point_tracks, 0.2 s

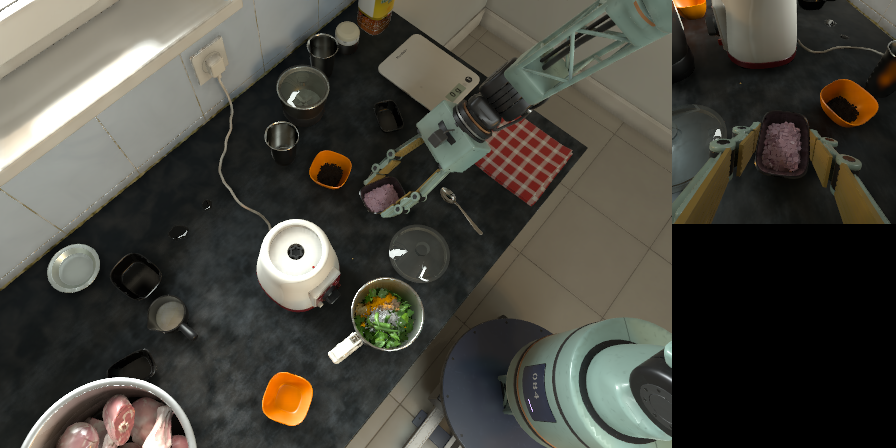R 107 -67 1033, -63 52 58, -42 -85 31, 72. Base. Camera 966, 4 -36 -93
0: (422.1, 160.9, 0.964)
1: (392.3, 210.2, 1.019)
2: (373.7, 176.2, 1.048)
base: (0.000, 0.000, 0.000)

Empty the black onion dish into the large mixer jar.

0: (425.0, 154.5, 0.939)
1: (393.7, 204.5, 0.995)
2: (375.6, 171.5, 1.022)
